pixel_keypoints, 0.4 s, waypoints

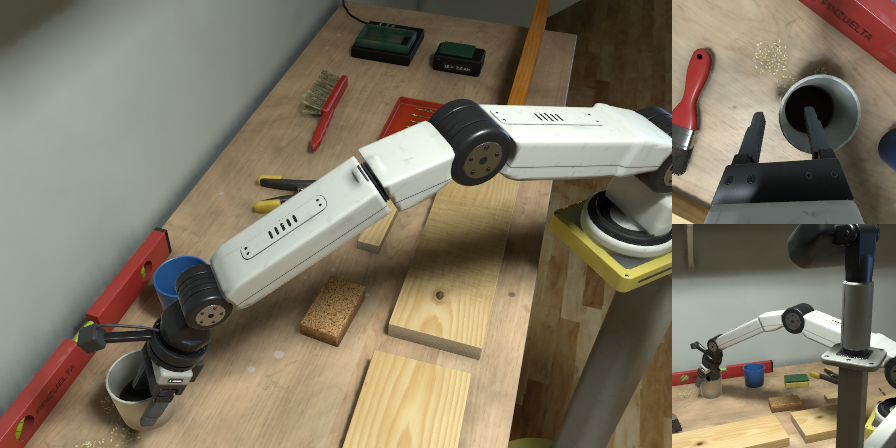R -241 221 848, -48 74 48, -36 -66 66, 45. Camera 805, 0 -74 -67

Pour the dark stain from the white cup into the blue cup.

R342679509312802509304739508
